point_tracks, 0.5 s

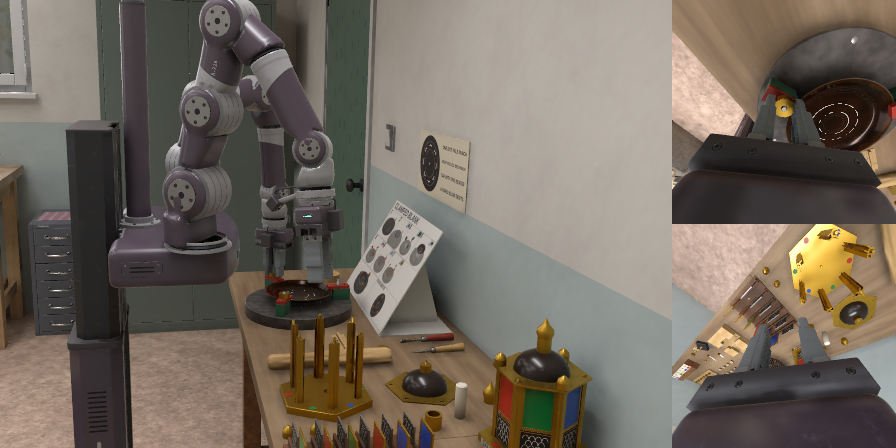R -28 90 1276, 6 100 7, 31 -8 95, 40. L -172 131 1985, -2 98 22, 89 12 -44, 25. Base. Camera 1470, 3 -98 -22
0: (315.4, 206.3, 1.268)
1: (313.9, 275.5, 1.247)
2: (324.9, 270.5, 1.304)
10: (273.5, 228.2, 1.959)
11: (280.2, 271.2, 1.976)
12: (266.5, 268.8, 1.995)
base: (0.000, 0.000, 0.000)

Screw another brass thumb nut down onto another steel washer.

0: (315.5, 206.3, 1.268)
1: (313.9, 275.5, 1.247)
2: (324.9, 270.5, 1.304)
10: (273.7, 228.3, 1.959)
11: (283.2, 270.5, 1.984)
12: (263.6, 269.7, 1.986)
